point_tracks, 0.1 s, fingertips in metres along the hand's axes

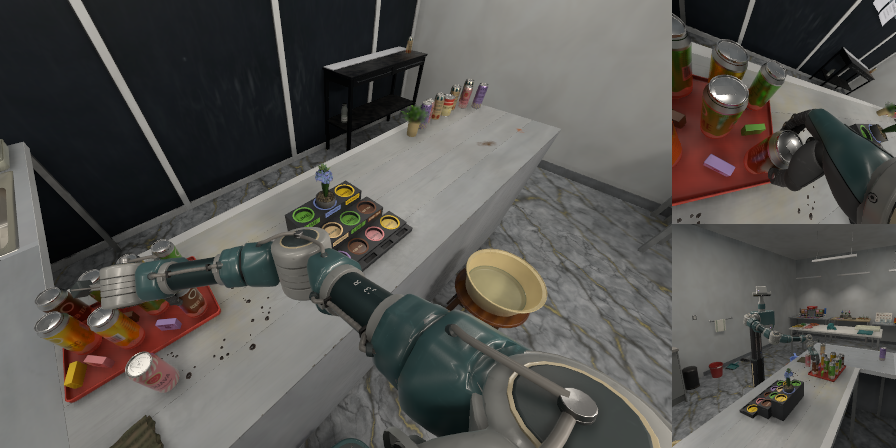R -396 168 665, 0 69 72, -12 -72 69, 52, tips 15 14 124, 24 81 125, 6 80 125, -10 40 64, -21 39 58. Base. Head -28 46. Camera 718, 0 -69 -72
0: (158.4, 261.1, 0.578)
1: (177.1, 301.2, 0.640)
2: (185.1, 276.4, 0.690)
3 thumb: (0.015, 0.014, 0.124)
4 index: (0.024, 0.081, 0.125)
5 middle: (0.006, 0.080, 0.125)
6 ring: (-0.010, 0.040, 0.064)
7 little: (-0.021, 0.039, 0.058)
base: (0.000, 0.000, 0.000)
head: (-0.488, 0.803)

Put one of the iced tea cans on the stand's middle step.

0: (158.2, 260.9, 0.578)
1: (177.8, 298.2, 0.645)
2: (184.1, 278.8, 0.684)
3 thumb: (0.016, 0.034, 0.122)
4 index: (0.023, 0.070, 0.124)
5 middle: (0.006, 0.069, 0.123)
6 ring: (-0.010, 0.040, 0.061)
7 little: (-0.020, 0.039, 0.056)
head: (-0.491, 0.803)
